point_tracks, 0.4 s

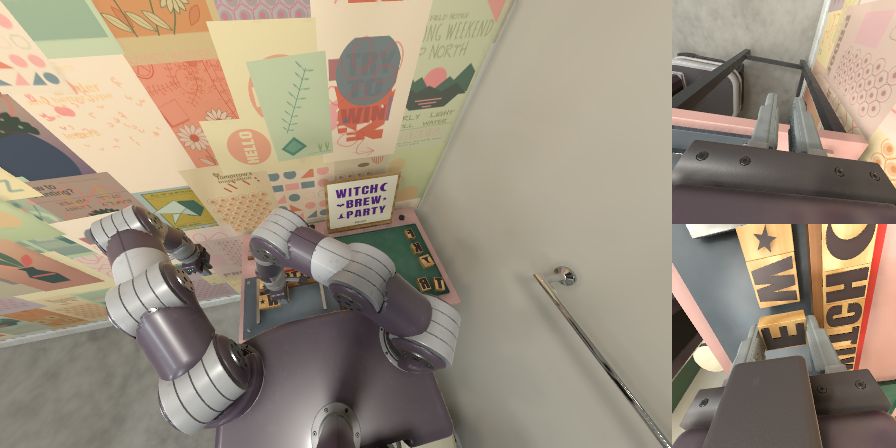R -194 260 835, 0 58 82, -20 -80 56, 49. L -503 180 874, 0 58 82, -20 -80 57, 17. Base. Head -12 54. Camera 901, 0 -58 -81
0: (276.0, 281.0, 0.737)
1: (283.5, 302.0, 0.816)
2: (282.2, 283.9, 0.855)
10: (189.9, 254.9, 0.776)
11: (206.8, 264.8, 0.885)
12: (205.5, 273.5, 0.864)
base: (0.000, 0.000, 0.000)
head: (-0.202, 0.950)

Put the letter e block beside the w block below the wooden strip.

0: (278.0, 283.6, 0.754)
1: (285.1, 302.5, 0.836)
2: (283.9, 287.3, 0.869)
10: (190.0, 254.8, 0.776)
11: (206.8, 264.8, 0.885)
12: (205.6, 273.5, 0.864)
